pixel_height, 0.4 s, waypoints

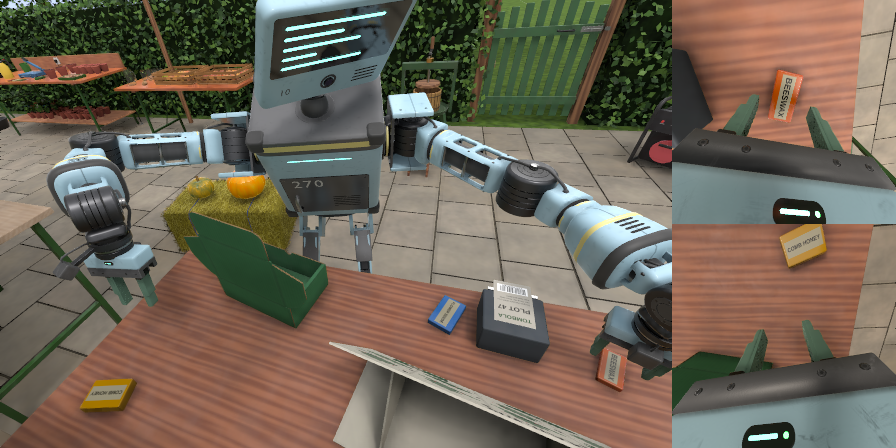R -456 485 412, -2 99 -17, -99 0 13, 50. L 488 607 300, 10 99 13, 77 1 -63, 67. Base. Camera 657, -5 62 79, 100 9 0

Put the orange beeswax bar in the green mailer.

R138298171 L612371016500501500493 B500500500
